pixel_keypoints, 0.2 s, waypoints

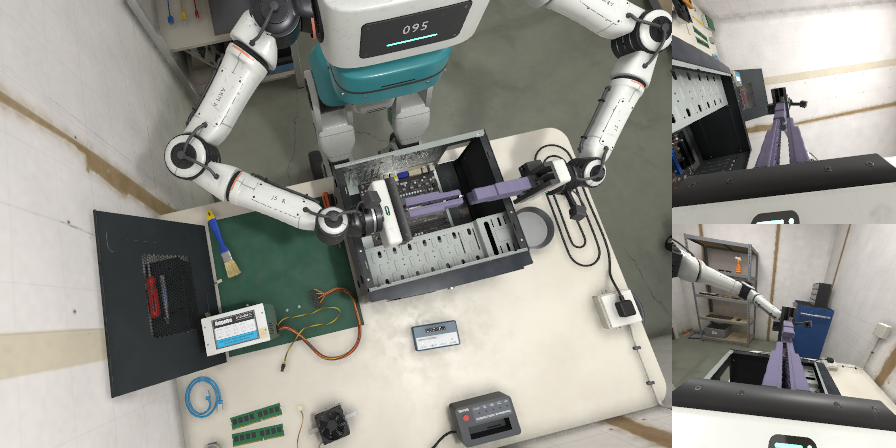R 240 -51 794, 96 -21 18, 25 94 -22, 6. L 286 -57 792, -96 21 -18, 13 -26 -96, 12. Base. Camera 1802, -1 -22 -97

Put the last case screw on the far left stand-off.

R559479499612455498615468499 L698438505651450505643458505 B500500500
